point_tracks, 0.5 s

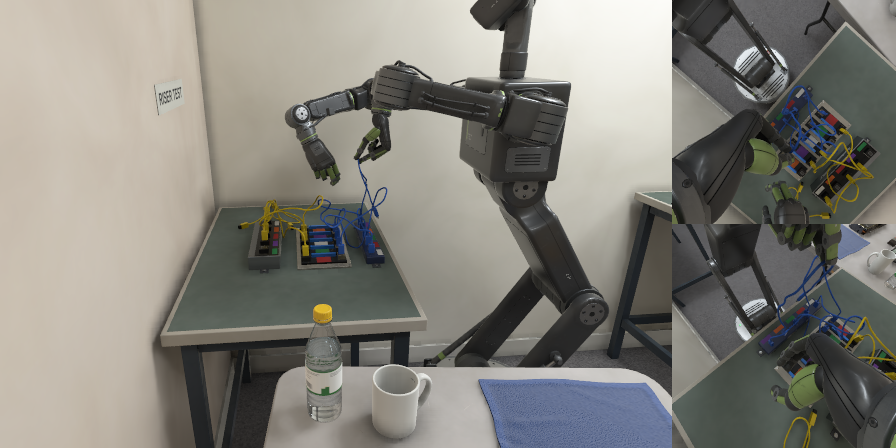R -17 -155 1481, 20 63 75, 49 60 -64, 31, tips 15 24 124, 23 70 125, 6 69 126, -10 40 66, -21 39 60. L 72 -190 1314, -72 66 19, -68 -73 -5, 0, tips 15 -37 125, 17 -51 126, 6 -45 63, -10 -43 56, -22 -42 51. Base. Camera 553, -1 -94 -35
0: (321.7, 148.0, 1.391)
1: (326.1, 171.7, 1.497)
2: (333.5, 179.9, 1.465)
3: (0.015, 0.024, 0.124)
4: (0.023, 0.070, 0.125)
5: (0.006, 0.069, 0.126)
6: (-0.010, 0.040, 0.066)
7: (-0.021, 0.039, 0.060)
10: (390.6, 128.6, 1.291)
11: (357.4, 155.1, 1.313)
12: (362.1, 160.2, 1.314)
13: (0.015, -0.037, 0.125)
14: (0.017, -0.051, 0.126)
15: (0.006, -0.045, 0.063)
16: (-0.010, -0.043, 0.056)
17: (-0.022, -0.042, 0.051)
base: (0.000, 0.000, 0.000)

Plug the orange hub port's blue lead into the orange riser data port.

3: (0.015, 0.023, 0.124)
4: (0.023, 0.069, 0.125)
7: (-0.021, 0.039, 0.059)
10: (386.8, 129.3, 1.281)
11: (353.5, 155.6, 1.311)
12: (357.8, 160.7, 1.307)
13: (0.016, -0.053, 0.120)
14: (0.019, -0.038, 0.121)
16: (-0.010, -0.042, 0.056)
17: (-0.021, -0.041, 0.051)
